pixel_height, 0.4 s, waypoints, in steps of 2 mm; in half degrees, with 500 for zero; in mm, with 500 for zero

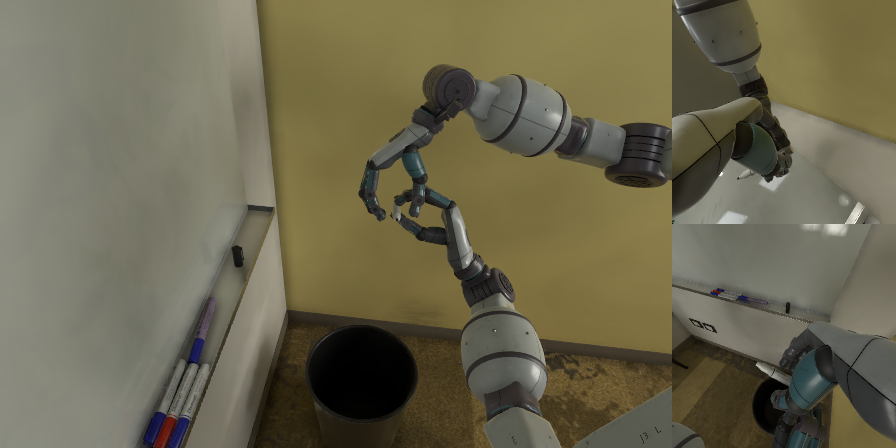R 121 612 772, 11 89 -45, -99 16 6, 45, tips 21 26 153, 30 91 155, 6 91 154. L 135 648 811, -97 -16 20, -23 89 -39, 12, tips 22 -49 153, 30 -80 155, 5 -81 154. Camera 1427, 0 64 76, 100 0 0

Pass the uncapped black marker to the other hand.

R396208407501501500493t500504500i500496500m500496500 L400210389500500499488t501491497i499508497m500504499
